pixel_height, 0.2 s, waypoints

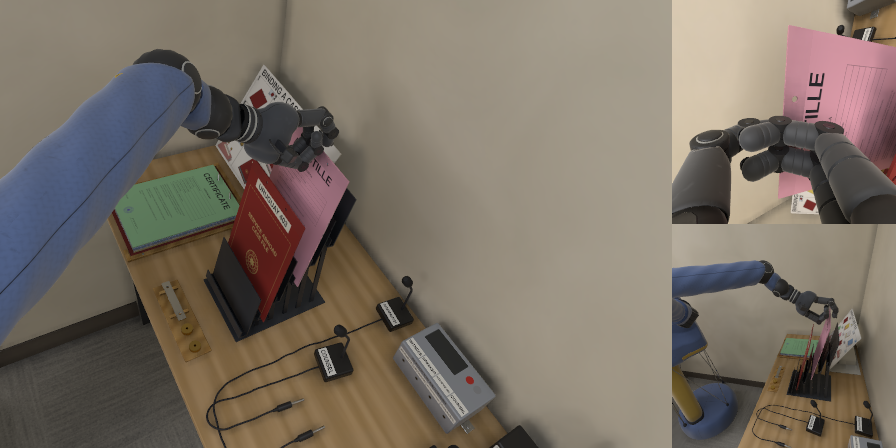R 78 580 721, 74 50 45, -43 86 -27, 0, tips 0 -18 167, 15 -26 119, -15 -25 119. Base. Camera 1014, 13 73 67, 98 -18 0

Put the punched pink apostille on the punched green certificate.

R320152424500500500500t500499500i500500500m500499500 B500500500
